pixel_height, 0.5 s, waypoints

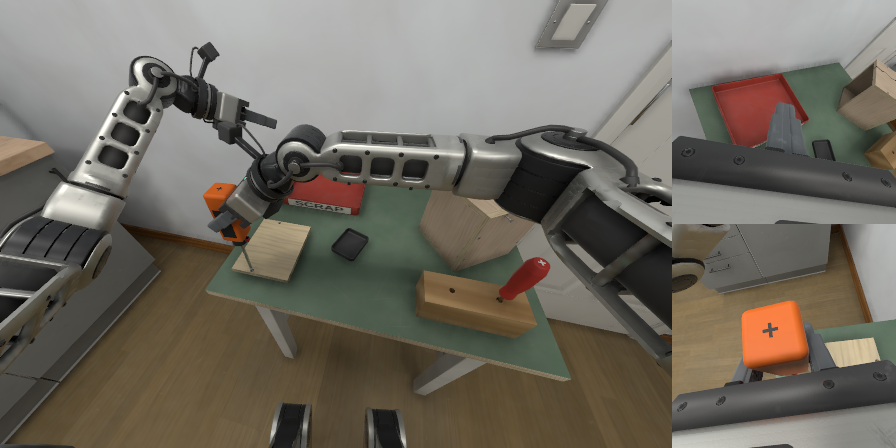R -204 283 297, -77 63 8, 14 5 99, 42. L -151 208 527, 72 49 49, 63 -16 -76, 0. Base. Head 3 46. Camera 475, 0 72 70, 100 0 0

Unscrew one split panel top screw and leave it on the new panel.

R240204187475500513490 L269122268 B500500500
